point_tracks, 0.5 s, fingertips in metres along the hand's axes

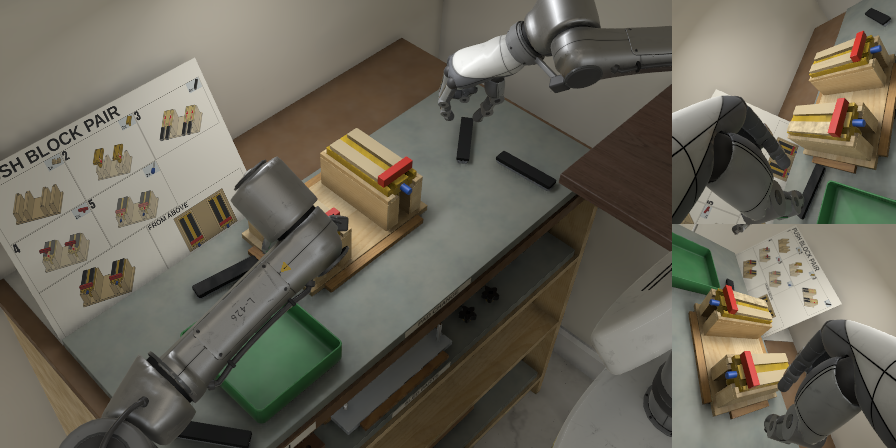R 201 -173 1334, -5 53 85, -100 -7 -2, 16, tips 15 27 134, 17 72 136, 7 47 81, -11 44 72. L -94 12 1198, -16 61 77, 3 79 -62, 16, tips 15 -27 134, 16 -71 136, 7 -47 80, -11 -44 71. Base. Camera 1127, -1 -67 -74
0: (477.4, 60.3, 1.233)
1: (473.9, 113.9, 1.335)
2: (451.2, 112.2, 1.334)
3 thumb: (0.015, 0.027, 0.134)
4 index: (0.017, 0.072, 0.136)
5 middle: (0.007, 0.047, 0.081)
6 ring: (-0.011, 0.044, 0.072)
10: (278.0, 175.4, 1.105)
11: (268.3, 241.3, 1.187)
12: (268.7, 221.3, 1.209)
13 thumb: (0.015, -0.027, 0.134)
14 index: (0.016, -0.071, 0.136)
15 middle: (0.007, -0.047, 0.080)
16 ring: (-0.011, -0.044, 0.071)
base: (0.000, 0.000, 0.000)

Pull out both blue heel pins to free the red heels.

0: (456.3, 85.1, 1.239)
1: (444.5, 130.7, 1.347)
2: (429.4, 133.6, 1.340)
3 thumb: (0.015, 0.034, 0.133)
4 index: (0.017, 0.062, 0.134)
5 middle: (0.007, 0.047, 0.080)
6 ring: (-0.010, 0.044, 0.072)
10: (313.0, 173.1, 1.136)
11: (293.2, 229.7, 1.224)
12: (300.5, 214.5, 1.241)
13 thumb: (0.015, -0.032, 0.134)
14 index: (0.016, -0.069, 0.135)
15 middle: (0.007, -0.047, 0.081)
16 ring: (-0.011, -0.044, 0.072)
